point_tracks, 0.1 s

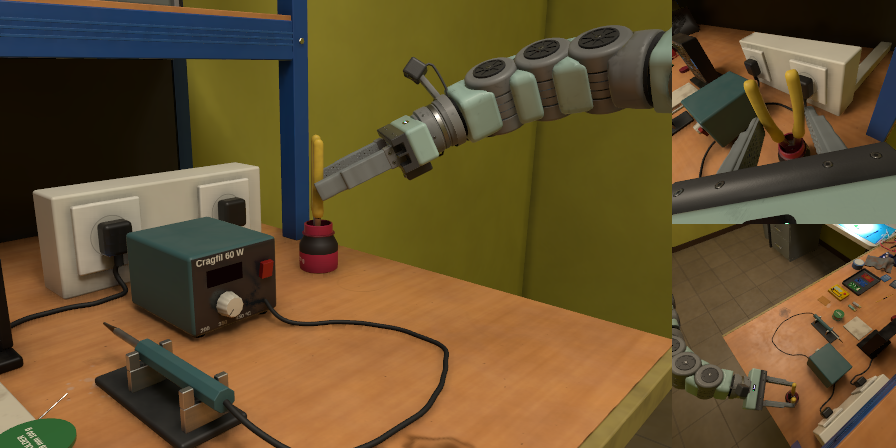R -15 -53 784, -89 45 4, -9 -27 96, 53. Base. Camera 269, 0 -97 -26
0: (405.6, 141.3, 0.779)
1: (325.8, 188.3, 0.749)
2: (321.9, 177.1, 0.819)
base: (0.000, 0.000, 0.000)

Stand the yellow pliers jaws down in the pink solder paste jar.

0: (405.5, 141.9, 0.779)
1: (326.5, 191.1, 0.737)
2: (321.3, 175.9, 0.831)
